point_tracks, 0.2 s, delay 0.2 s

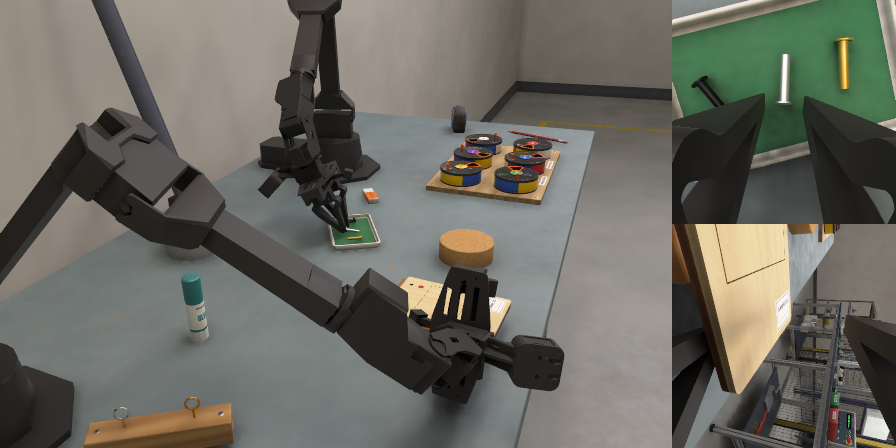R 181 113 738, 47 -9 88, 11 -98 -16, 66. L 10 2 1091, 40 86 30, -20 41 -89, 21. Camera 477, -3 -91 -42
0: (450.0, 338.5, 0.633)
1: (473.9, 345.6, 0.745)
2: (484.3, 280.1, 0.731)
10: (313.8, 166.1, 1.055)
11: (338.4, 228.5, 1.073)
12: (342.6, 219.5, 1.110)

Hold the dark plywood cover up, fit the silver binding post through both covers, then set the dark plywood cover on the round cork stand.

0: (450.4, 338.1, 0.633)
1: (475.4, 336.8, 0.743)
2: (483.3, 288.7, 0.733)
10: (314.3, 166.4, 1.055)
11: (339.3, 228.3, 1.074)
12: (343.0, 220.2, 1.108)
